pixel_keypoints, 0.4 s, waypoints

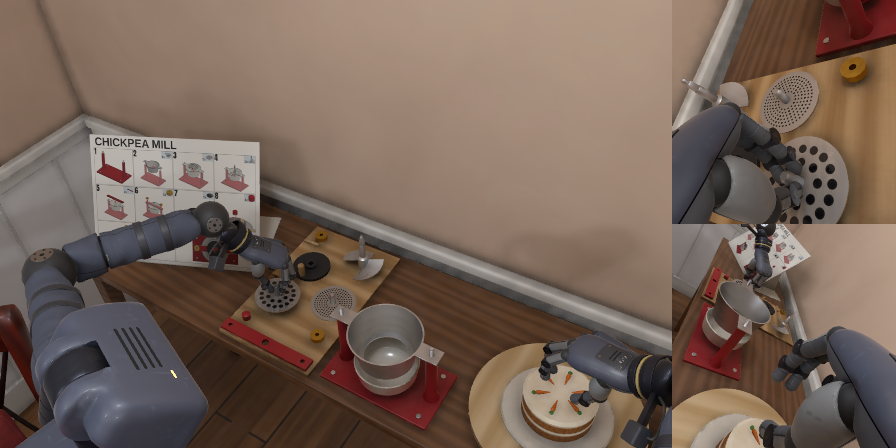R 341 240 989, -14 54 83, -65 -69 33, 36, tips 15 21 124, 24 73 126, 6 72 125, -10 40 66, -21 39 60. L -128 138 1427, 9 74 67, -100 7 5, 4, tips 15 -35 124, 23 -54 125, 6 -54 125, -10 -40 59, -21 -40 54. Camera 1096, -9 -74 -67

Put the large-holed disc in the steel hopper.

R763693499738757500712718499t500500500i500501500m499500500r500500500l500500500 L448509430451575434460574434t500491497i499505498m500504498r500499498l500499498
